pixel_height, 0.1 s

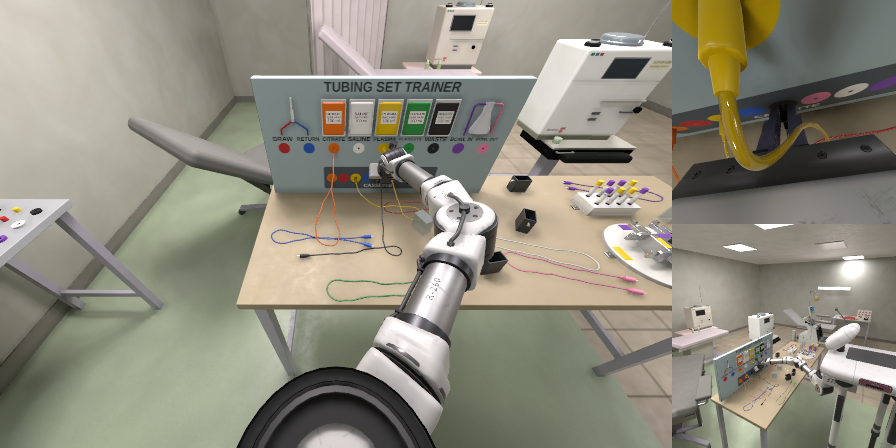R 169 537 783, 0 73 68, 100 1 0, 11. Base. Head 0 45. Camera 624, 0 71 71, 100 0 0

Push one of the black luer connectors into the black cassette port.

R379177088500500500521 B500500500 E501500
